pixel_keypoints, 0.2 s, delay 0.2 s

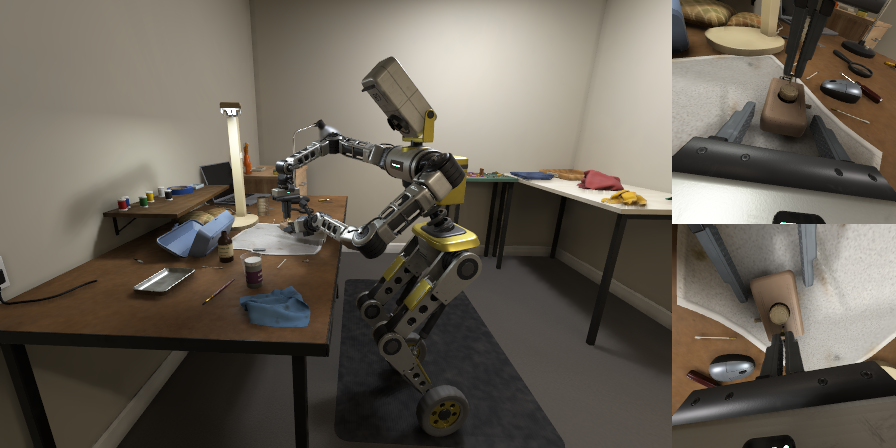R -214 -37 1405, 0 96 28, -79 17 -59, 5. L -173 15 1363, -58 12 80, 79 -17 60, 78. Base. Camera 424, 0 -96 -28

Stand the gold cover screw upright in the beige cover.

R449445500452485497449486503 L473499500465502493453506507 B500500500
